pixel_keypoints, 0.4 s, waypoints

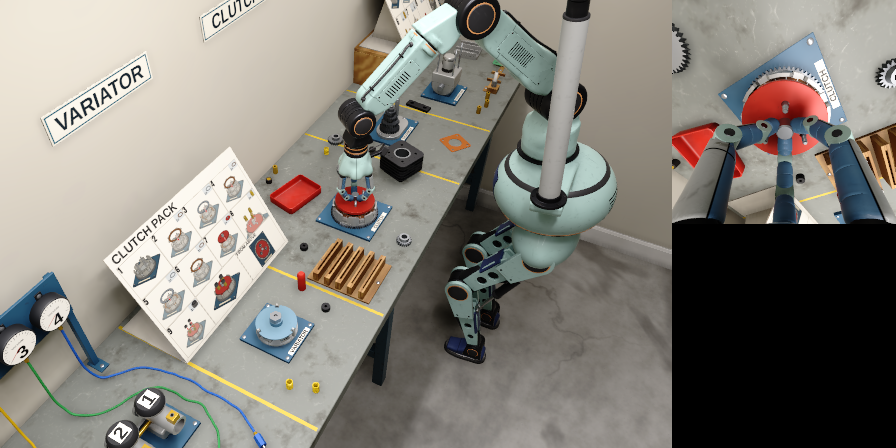R 50 -80 1545, 0 69 72, 4 72 -69, 13, tips 0 -14 146, 13 9 146, -10 7 146. Base. Camera 1111, 0 -71 -71

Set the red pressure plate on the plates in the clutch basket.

R518410506517453508518468504t500525484i470481476m529486477 B500500500
